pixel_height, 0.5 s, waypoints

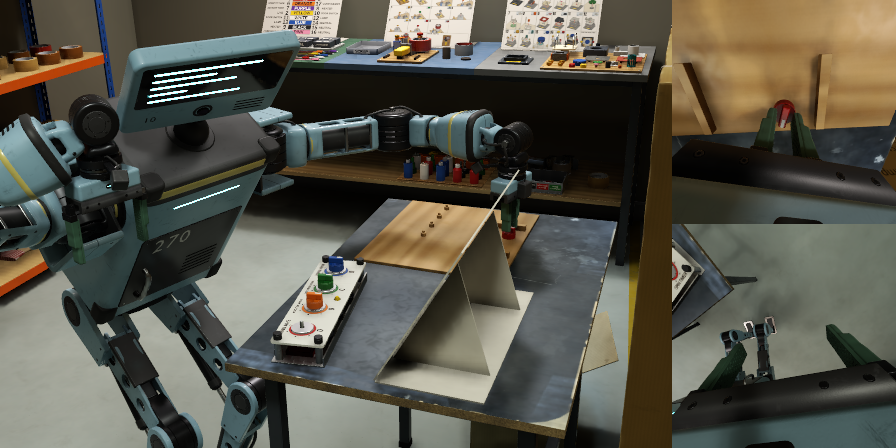R -387 512 1224, -1 100 0, -67 -1 -74, 109. L 381 735 1788, 0 100 0, 66 0 76, 21. Base. Camera 776, -1 37 93, 100 4 0

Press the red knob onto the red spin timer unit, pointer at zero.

R111243264 L509225037500500500479 B500500500
